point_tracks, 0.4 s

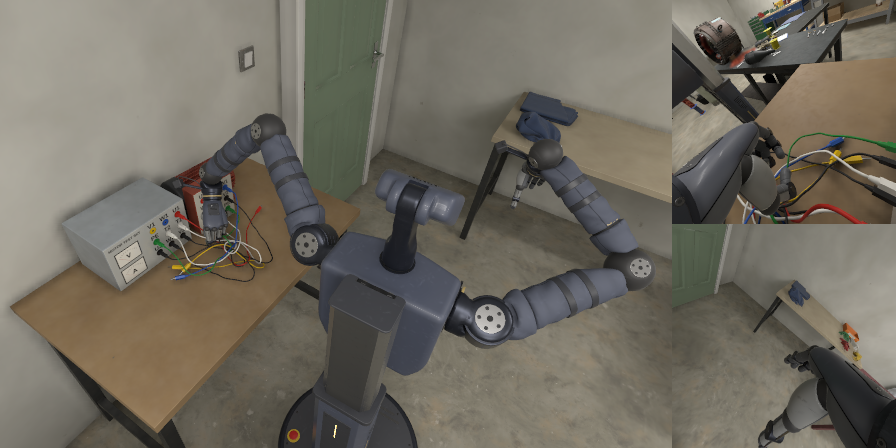R 521 -87 1189, -7 73 68, 49 -57 66, 96, tips 15 -12 123, 21 106 124, 4 106 125, -13 107 122, -28 104 102. L -424 54 1370, -26 76 60, -37 -65 66, 6, tips 18 -32 106, 18 -62 108, 6 -43 74, -10 -40 66, -21 -39 60. Base. Camera 1107, 7 -73 -68
0: (533.6, 157.4, 1.107)
1: (512.9, 203.5, 1.150)
2: (521.1, 182.3, 1.227)
3: (0.015, -0.012, 0.123)
4: (0.021, 0.106, 0.124)
5: (0.004, 0.106, 0.125)
6: (-0.013, 0.107, 0.122)
7: (-0.028, 0.104, 0.102)
10: (209.2, 211.0, 1.298)
11: (205.8, 236.7, 1.379)
12: (207.1, 241.9, 1.362)
13: (0.018, -0.032, 0.106)
14: (0.018, -0.062, 0.108)
15: (0.006, -0.043, 0.074)
16: (-0.010, -0.040, 0.066)
17: (-0.021, -0.039, 0.060)
base: (0.000, 0.000, 0.000)

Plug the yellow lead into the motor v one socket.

0: (533.7, 157.4, 1.107)
1: (513.0, 203.5, 1.151)
2: (521.2, 182.4, 1.227)
10: (208.4, 212.9, 1.298)
11: (205.0, 239.0, 1.377)
12: (206.0, 243.4, 1.362)
13: (0.018, -0.036, 0.106)
14: (0.018, -0.057, 0.108)
